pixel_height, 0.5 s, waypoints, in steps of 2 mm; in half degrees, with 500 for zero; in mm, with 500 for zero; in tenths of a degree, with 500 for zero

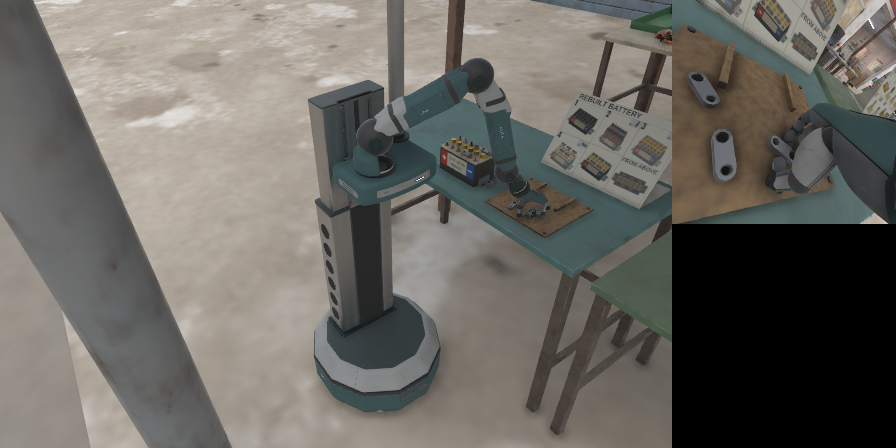R 599 1075 1361, 0 100 2, 100 0 -3, 17, tips 17 25 106, 17 69 107, 6 43 74. Base. Camera 1919, -5 61 79, 100 9 0

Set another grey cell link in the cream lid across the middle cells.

R530216421500500500493t501505500i501495500m500500500 B500500500
